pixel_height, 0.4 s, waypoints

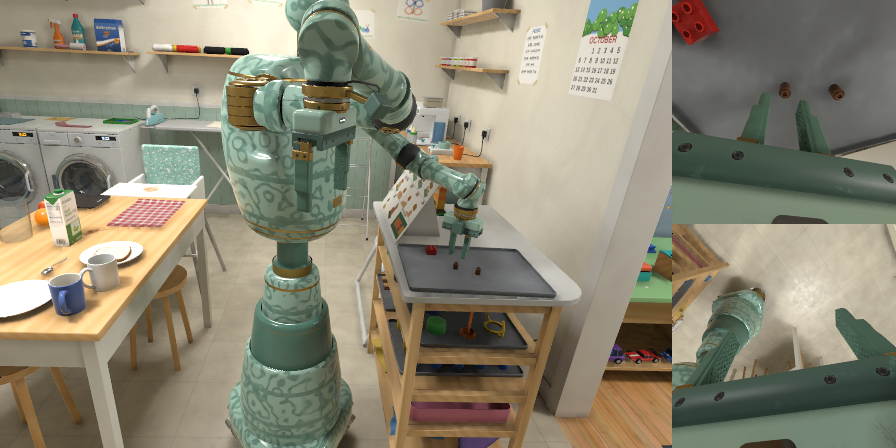R -10 188 593, 0 100 0, -42 0 -91, 110. L 404 548 1168, -1 100 1, 80 1 -61, 30. Base. Camera 610, 2 37 93, 100 -5 0

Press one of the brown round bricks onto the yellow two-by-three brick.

R323191422 L455263022500469500500 B500500500
